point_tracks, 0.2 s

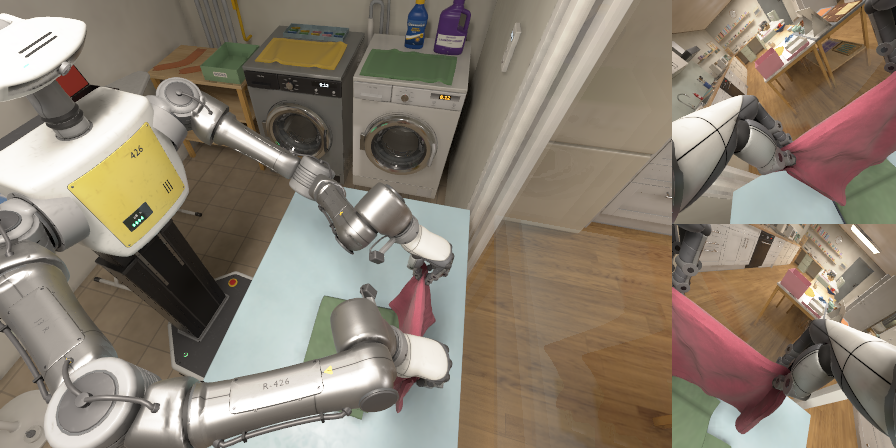R 163 276 624, 10 62 78, 98 6 -17, 2, tips 16 34 134, 25 52 135, 2 54 137, -12 51 132. L 208 121 738, 11 61 78, -96 -14 24, 3, tips 16 -34 135, 25 -51 135, 9 -54 137, -11 -53 132. Base. Camera 986, -4 -61 -80
0: (426.9, 346.1, 0.530)
1: (413.4, 365.1, 0.626)
2: (425.3, 366.7, 0.622)
3: (0.016, 0.034, 0.134)
4: (0.025, 0.052, 0.135)
5: (0.002, 0.054, 0.137)
6: (-0.012, 0.051, 0.132)
10: (433.3, 246.9, 0.644)
11: (421.3, 275.2, 0.741)
12: (431.4, 276.9, 0.735)
13: (0.016, -0.034, 0.135)
14: (0.025, -0.051, 0.135)
15: (0.009, -0.054, 0.137)
16: (-0.011, -0.053, 0.132)
base: (0.000, 0.000, 0.000)

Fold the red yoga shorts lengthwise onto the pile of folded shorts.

0: (426.8, 346.0, 0.530)
1: (413.9, 365.2, 0.625)
2: (424.5, 366.6, 0.622)
3: (0.020, 0.071, 0.118)
4: (0.019, 0.032, 0.125)
5: (0.006, 0.041, 0.129)
6: (-0.011, 0.051, 0.132)
10: (433.1, 246.4, 0.644)
11: (421.8, 274.9, 0.740)
12: (430.8, 276.4, 0.735)
13: (0.021, -0.076, 0.116)
14: (0.019, -0.031, 0.125)
15: (0.005, -0.041, 0.129)
16: (-0.011, -0.051, 0.132)
